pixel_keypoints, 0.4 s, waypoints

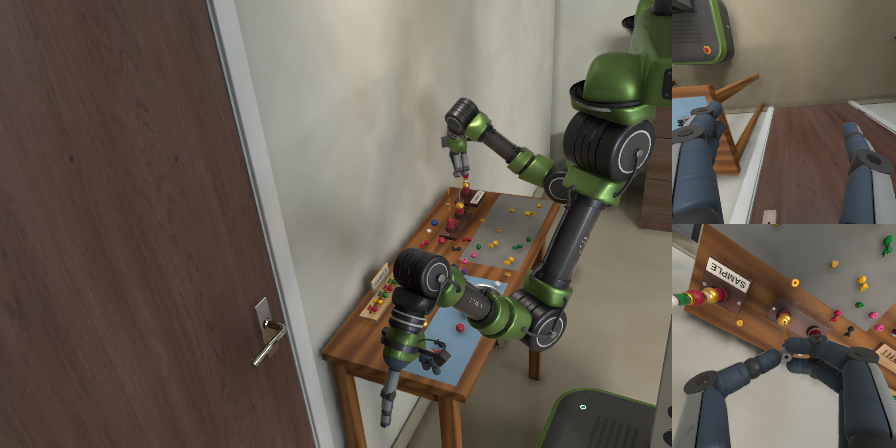R 386 -158 1929, 14 85 50, 11 49 -86, 3, tips 0 -11 129, 12 9 131, -12 9 131. L 134 304 1110, 15 85 51, -63 48 -61, 126, tips 0 75 145, 12 -74 147, -12 -74 147. Base. Camera 1880, -15 -85 -51

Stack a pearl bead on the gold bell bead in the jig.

R619380505620430503621432507t500502499i500498499m500498499 L566674500549787500593709500 B500500500
